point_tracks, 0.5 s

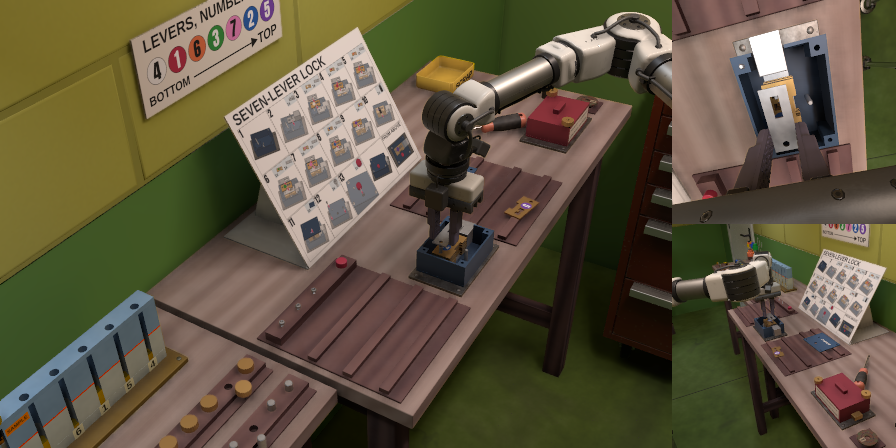R 182 17 1356, 4 81 58, 84 29 -46, 25. Base. Camera 882, -4 -81 -59
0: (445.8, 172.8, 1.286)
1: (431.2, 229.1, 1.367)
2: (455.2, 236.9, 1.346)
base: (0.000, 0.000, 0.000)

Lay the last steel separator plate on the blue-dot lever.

0: (445.5, 180.8, 1.295)
1: (437.6, 238.4, 1.370)
2: (448.3, 242.0, 1.361)
